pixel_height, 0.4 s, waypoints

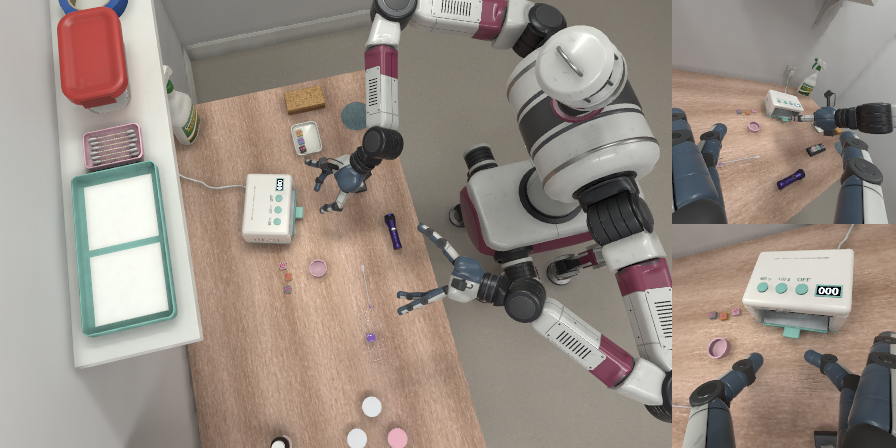R -56 1267 515, -62 74 -26, -25 13 96, 47, tips 0 -33 145, 23 100 132, 0 31 147, -23 100 132. L 149 1110 299, -88 26 39, 29 -36 89, 126, tips 0 76 145, 23 -103 129, 0 -74 147, -23 -103 129. Camera 1360, -2 94 33, 100 2 0

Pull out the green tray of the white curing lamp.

R311206062524532490501t500500500i500504497m500500500r500504497 L413262250500500500500t500500500i500500500r500500500
